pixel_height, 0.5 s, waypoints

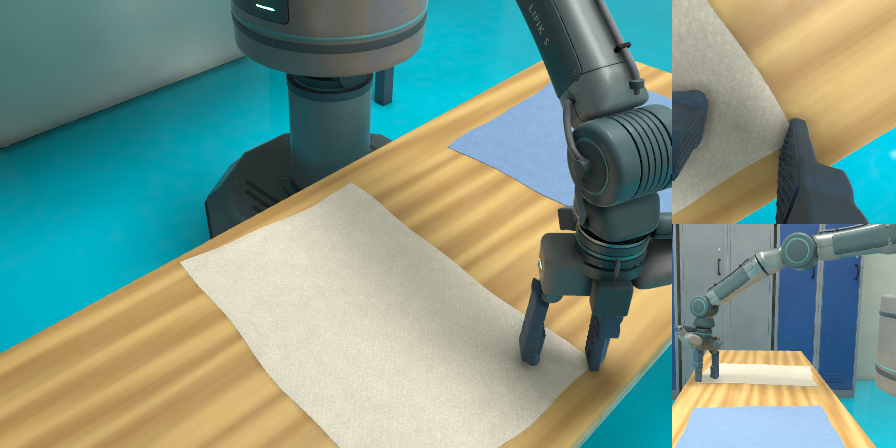R 268 569 493, 8 100 -1, 99 -8 -12, 50. Camera 585, 0 62 78, 100 0 0

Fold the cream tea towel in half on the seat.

R586354013
